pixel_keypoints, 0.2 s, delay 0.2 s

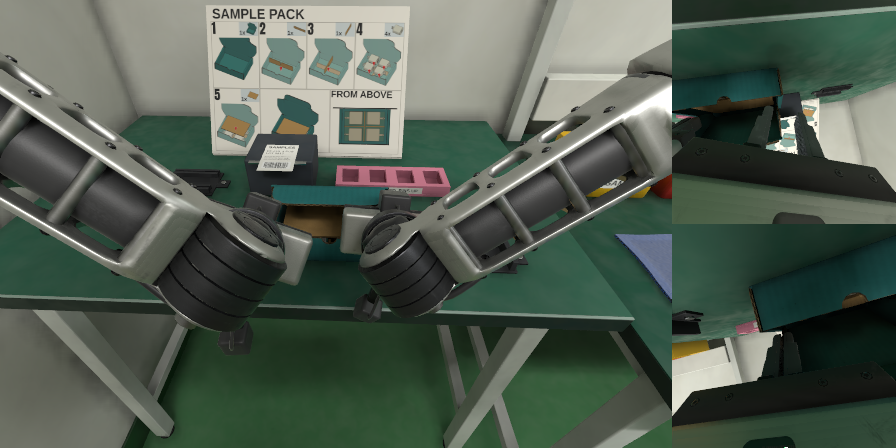R 67 -15 473, 5 -25 97, -100 -9 2, 2. L -93 5 418, -11 -11 99, -93 -33 -14, 32. Base. Head 0 40. Camera 360, 0 -77 -64

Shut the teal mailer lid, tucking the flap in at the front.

R555520500555484500536481500 L414496425410468448437518446
